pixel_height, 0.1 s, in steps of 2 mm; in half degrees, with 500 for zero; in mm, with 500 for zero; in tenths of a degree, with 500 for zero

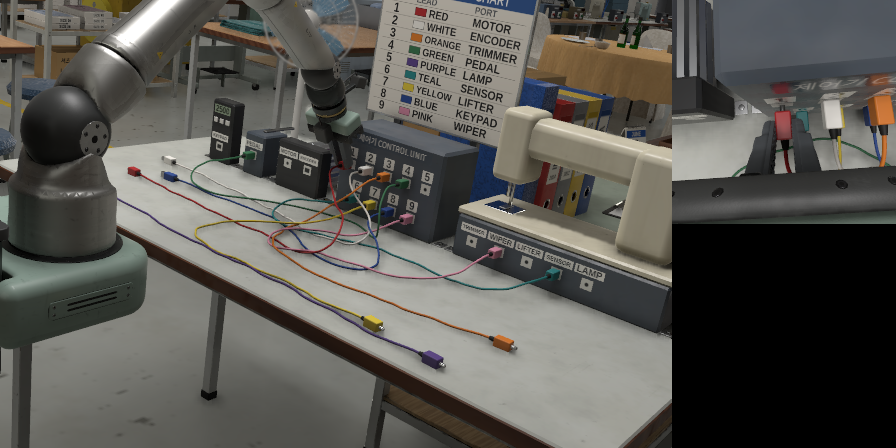R 77 444 1736, 32 87 38, 76 0 -65, 15. Base. Camera 1364, 4 32 95, 99 -14 0

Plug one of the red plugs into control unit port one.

R345159460501500500485 B500500500
